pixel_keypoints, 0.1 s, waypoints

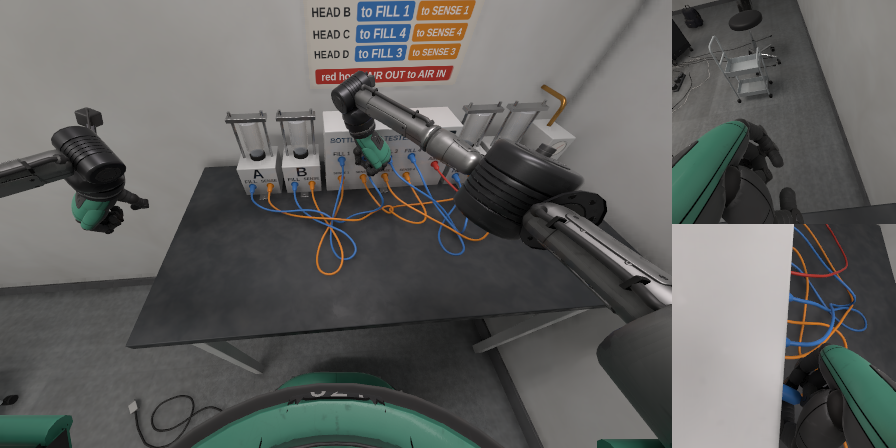R 82 -153 640, -25 38 89, 91 41 8, 0, tips 15 41 105, 20 49 107, 7 46 62, -10 44 56, -22 42 50. L -457 -25 514, 0 26 97, 94 -34 10, 13, tips 17 -27 106, 17 -67 108, 6 -43 74, -10 -41 66, -21 -39 60. Base. Head 0 47. Camera 1352, 0 -63 -78

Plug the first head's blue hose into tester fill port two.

R546368506524411505530416505t504510495i502491494m500500499r499500499l501500500 L237450500305477500287486499t500500500i500499500m500500500l499500499 B500500500 E498497
